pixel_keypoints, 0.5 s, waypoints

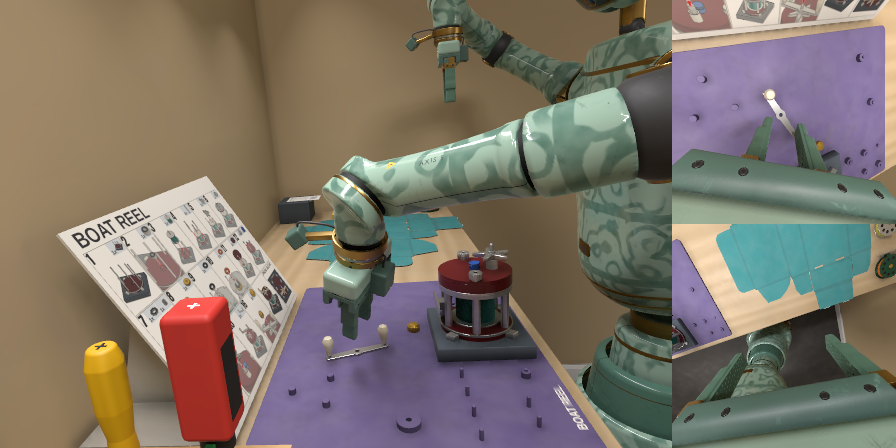R 274 -306 1070, 10 97 24, 19 -25 95, 110. L 30 138 637, 0 82 57, 48 -50 72, 32. Base. Camera 358, -10 -97 -24

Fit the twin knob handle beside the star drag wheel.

R610231500 L511533592514636537521660520 B500500500
